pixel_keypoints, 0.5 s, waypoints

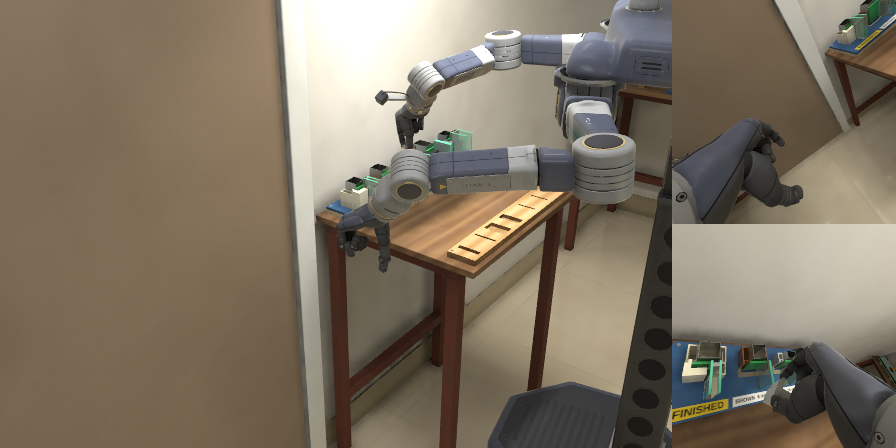R 181 -200 1888, 5 88 47, -22 -45 87, 14, tips 15 26 124, 15 66 125, 6 45 63, -10 42 57, -22 41 51. L 58 64 1380, 3 88 47, 72 30 -63, 43, tips 15 -7 125, 15 -86 125, 6 -43 74, -10 -40 66, -21 -39 59. Base. Camera 880, -3 -88 -46

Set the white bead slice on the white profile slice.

R562308527568373533563370526t501518495i503483495m500500500r500500500l501499501 L528464500543558499516540501t500500500i499499501m500500500r500500500l500500499 B500500500
